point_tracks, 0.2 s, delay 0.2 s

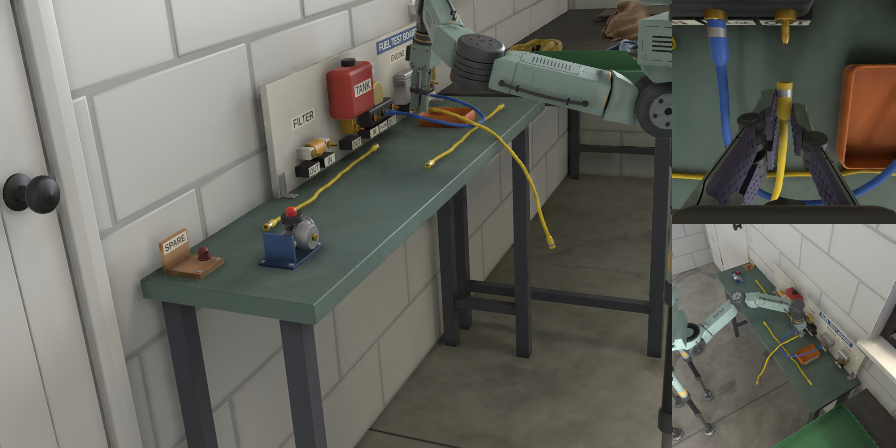R 208 -296 2101, -6 91 42, 46 -35 82, 12. Base. Camera 1361, -9 -93 -35
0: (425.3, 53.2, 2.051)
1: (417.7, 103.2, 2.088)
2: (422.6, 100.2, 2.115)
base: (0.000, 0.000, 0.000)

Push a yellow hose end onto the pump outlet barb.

0: (425.3, 53.1, 2.051)
1: (418.6, 102.7, 2.093)
2: (421.7, 100.7, 2.110)
